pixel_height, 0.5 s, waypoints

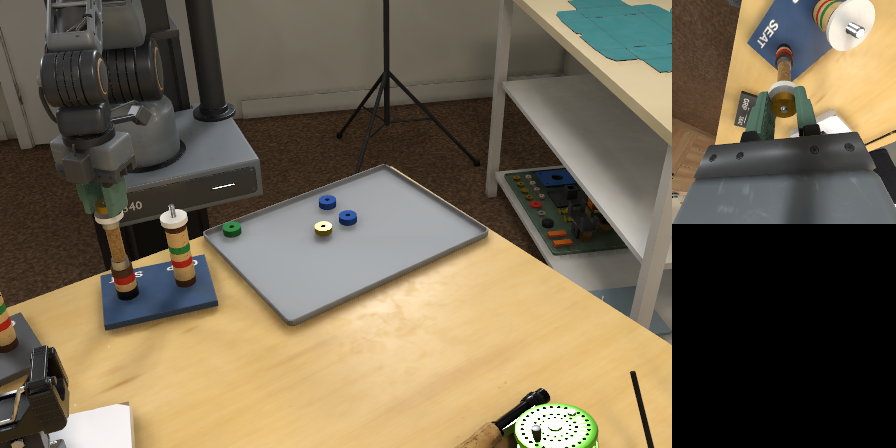R -355 548 918, 0 100 0, 95 0 -31, 27. Base. Camera 729, -2 55 84, 100 4 0

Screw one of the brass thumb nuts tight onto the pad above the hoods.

R104201182500623500494 B500500500
